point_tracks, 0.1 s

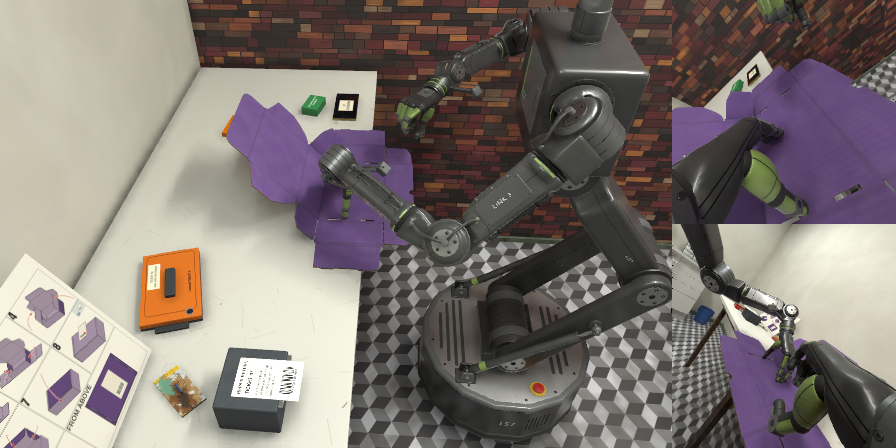R 192 -224 1436, -35 91 23, -55 0 -84, 30, tips 16 16 107, 16 78 107, 6 44 74, -10 40 66, -22 39 59. L 27 -64 1387, 1 71 70, -8 70 -71, 96, tips 15 12 122, 21 -105 125, 4 -107 125, -13 -107 122, -28 -104 102. Base. Camera 1711, -2 -73 -68
0: (426.8, 92.6, 1.409)
1: (412.9, 138.1, 1.457)
2: (404.6, 135.6, 1.415)
3: (0.016, 0.016, 0.107)
4: (0.016, 0.078, 0.107)
5: (0.006, 0.044, 0.074)
6: (-0.010, 0.040, 0.066)
7: (-0.022, 0.039, 0.059)
10: (346.2, 159.9, 1.303)
11: (344.2, 213.5, 1.346)
12: (347.5, 182.8, 1.429)
13: (0.015, 0.012, 0.122)
14: (0.021, -0.105, 0.125)
15: (0.004, -0.107, 0.125)
16: (-0.013, -0.107, 0.122)
17: (-0.028, -0.104, 0.102)
base: (0.000, 0.000, 0.000)

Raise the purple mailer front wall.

0: (433.0, 111.7, 1.415)
1: (417.7, 156.6, 1.458)
2: (410.0, 153.6, 1.416)
3: (0.016, 0.016, 0.106)
4: (0.017, 0.078, 0.108)
5: (0.006, 0.043, 0.075)
7: (-0.021, 0.039, 0.060)
10: (346.8, 164.2, 1.313)
11: (345.5, 216.7, 1.355)
12: (348.7, 188.9, 1.434)
13: (0.014, 0.007, 0.123)
14: (0.021, -0.106, 0.124)
15: (0.005, -0.098, 0.127)
